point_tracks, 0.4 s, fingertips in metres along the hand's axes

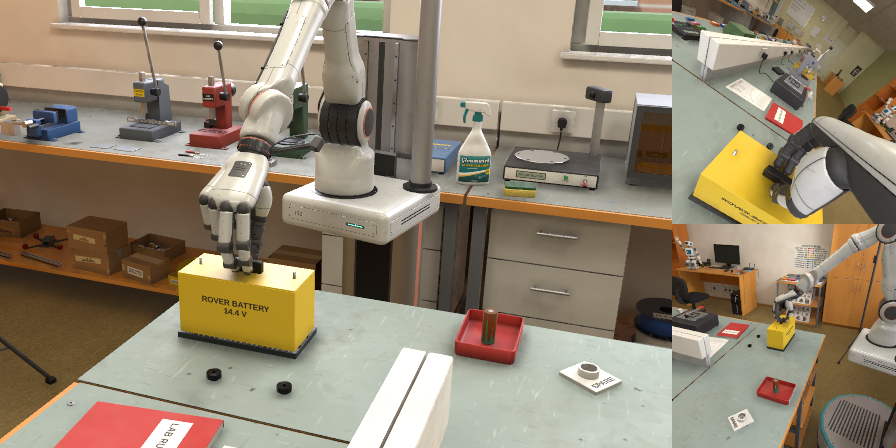R -165 65 1395, -2 96 29, -34 26 -90, 24, tips 21 44 177, 34 89 179, 9 89 178, -14 59 83, -32 58 75. Base. Camera 686, 2 -94 -33
0: (244.9, 195.2, 1.361)
1: (250.8, 254.5, 1.415)
2: (240.3, 261.8, 1.375)
3 thumb: (0.021, 0.044, 0.177)
4 index: (0.034, 0.089, 0.179)
5 middle: (0.009, 0.089, 0.178)
6 ring: (-0.014, 0.059, 0.083)
7 little: (-0.032, 0.058, 0.075)
base: (0.000, 0.000, 0.000)

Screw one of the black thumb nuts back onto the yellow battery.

0: (244.6, 193.6, 1.359)
1: (250.7, 252.9, 1.414)
2: (239.8, 260.4, 1.373)
3 thumb: (0.021, 0.043, 0.177)
4 index: (0.034, 0.090, 0.179)
5 middle: (0.009, 0.090, 0.178)
6 ring: (-0.014, 0.057, 0.093)
7 little: (-0.031, 0.056, 0.084)
